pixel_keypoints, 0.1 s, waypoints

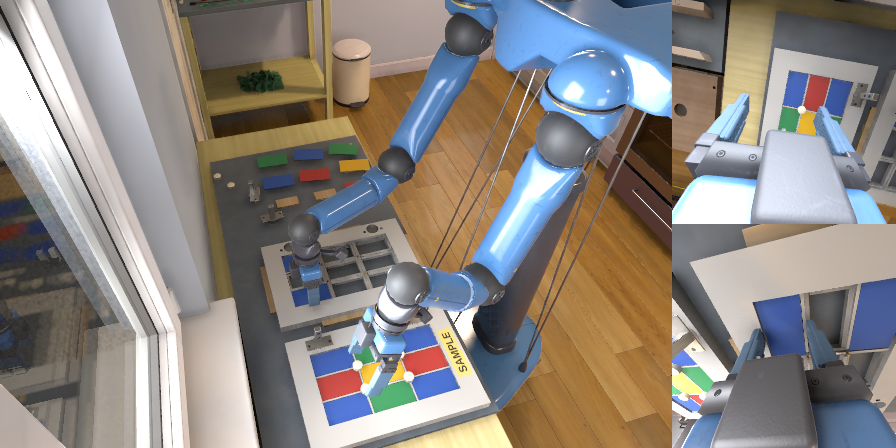R -66 177 1367, 4 74 67, -27 -64 72, 60. L 57 283 1021, -31 81 50, -28 -58 76, 94. Base. Camera 1152, -1 -69 -72

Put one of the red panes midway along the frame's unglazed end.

R471546499478613496470575502 L549649501 B499500500
